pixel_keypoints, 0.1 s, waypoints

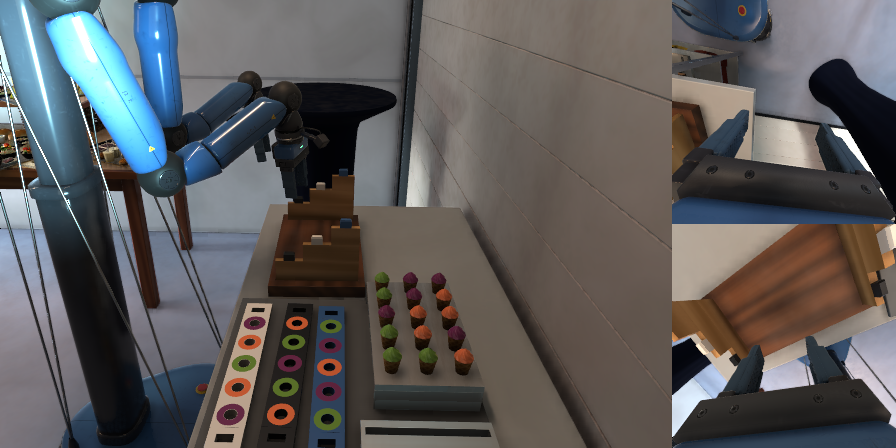R -98 -92 1217, 8 87 49, -32 49 -81, 59. L -235 -231 1593, 13 89 43, 2 -44 90, 94. Base. Camera 638, 1 -90 -44

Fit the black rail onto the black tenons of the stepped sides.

R443402434461464433439484438 L420339500 B500500500
